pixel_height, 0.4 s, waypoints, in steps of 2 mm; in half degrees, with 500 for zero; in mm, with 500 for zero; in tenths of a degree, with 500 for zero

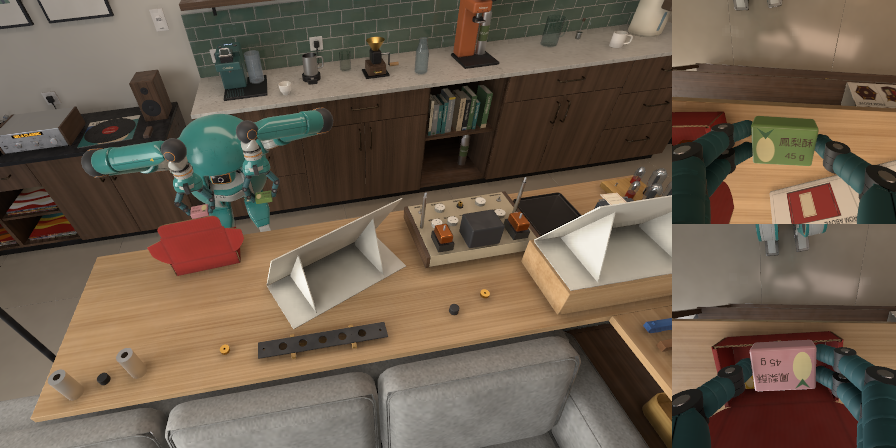R -524 825 989, 1 100 0, 98 -1 22, 54, tips 0 -36 145, 12 35 147, -12 35 147. L -313 832 1058, 4 99 -13, 99 -2 16, 54, tips 0 35 145, 12 -35 147, -12 -35 146. Base. Camera 1854, -5 68 73, 100 7 0

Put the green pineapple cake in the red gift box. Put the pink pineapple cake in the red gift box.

R198208515500500500485t500509498i500492499m500492499 L262194511500500500485t500491498i500508499m500508499 B498490500
